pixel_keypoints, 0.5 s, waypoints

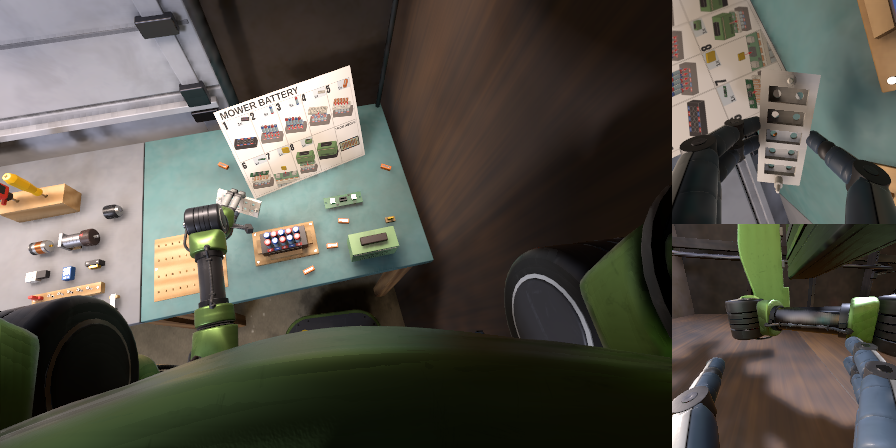R 229 248 459, 3 -25 -97, 9 97 -24, 126, tips 0 -75 146, 12 74 147, -12 74 147. L -297 -58 920, 8 -49 87, -28 82 49, 46, tips 0 32 145, 12 -31 147, -12 -32 147. Base. Head -7 68. Camera 1794, 0 -37 -93

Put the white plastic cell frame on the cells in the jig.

Rt500500500i500500500m500500500 L385489465408480468420468478t500479494i500518496m500518496 E500500
